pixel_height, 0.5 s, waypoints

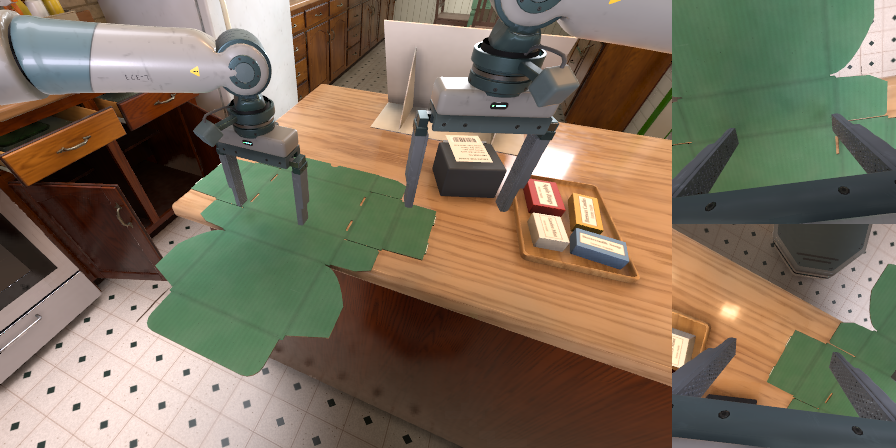R 180 293 352, 0 100 0, -100 0 7, 128. L -127 392 446, 0 100 0, -92 0 39, 128. Base. Camera 433, 0 70 71, 100 0 0

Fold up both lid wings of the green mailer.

R455198140500500500500 L272217012 B500500500
